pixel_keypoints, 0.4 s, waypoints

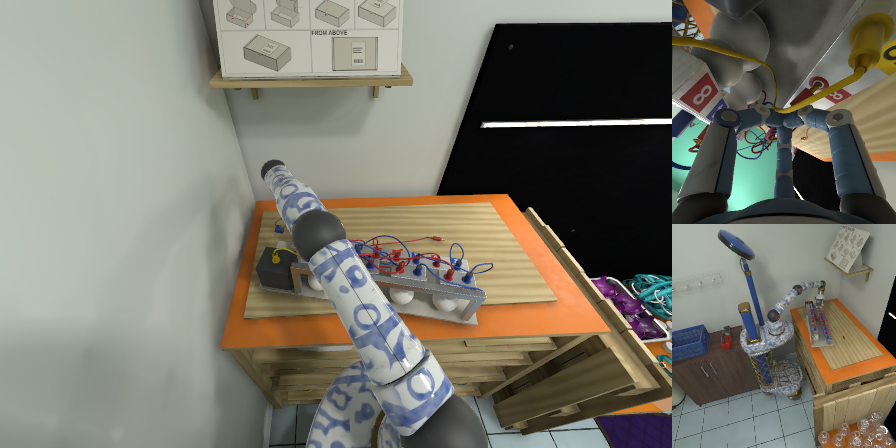R -29 56 813, 54 77 34, 33 -56 76, 0, tips 0 -7 135, 5 4 134, -7 5 135. Base. Head -3 46. Camera 1597, 0 -70 -72

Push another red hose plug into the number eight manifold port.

R466479499486529502490520509t500507495i494496495m508495494 B500500500 E500501
